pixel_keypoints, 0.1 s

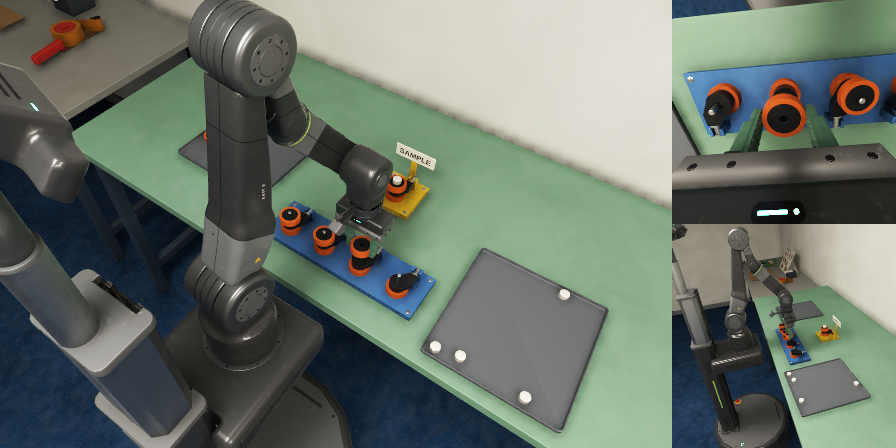R 56 45 1095, -1 63 78, -82 -45 36, 49. Base. Camera 982, 1 -63 -78

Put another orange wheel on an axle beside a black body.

R528475501535538503514520499 B500500500
